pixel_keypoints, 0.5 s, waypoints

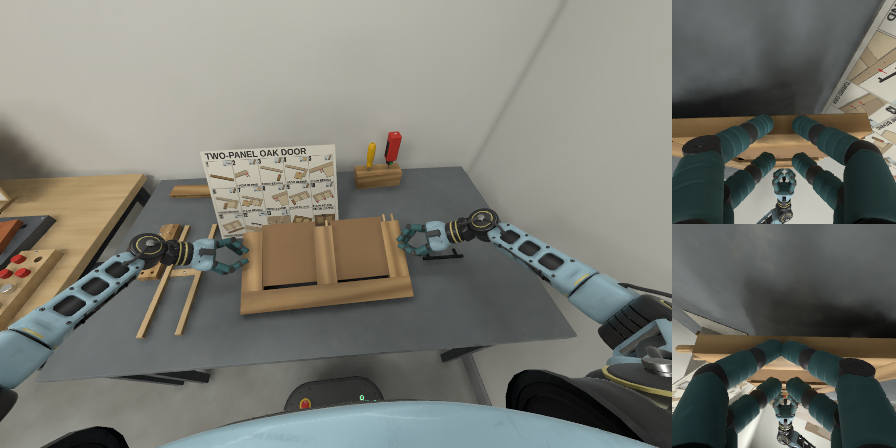R 212 59 698, -73 25 63, 9 96 -28, 0, tips 19 -8 129, 19 5 127, -19 9 129, -19 -10 129. L -284 97 668, 67 16 72, -8 -96 28, 14, tips 18 14 130, 19 -16 131, -19 -15 131, -19 15 131. Base. Camera 666, 0 -63 -78

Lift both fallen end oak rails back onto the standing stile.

R609520463566520469567535469t499494502i500507503m500504501r500497501 L357550462404537467405559470t499504502i500501500m500500500r500500500 B500500500
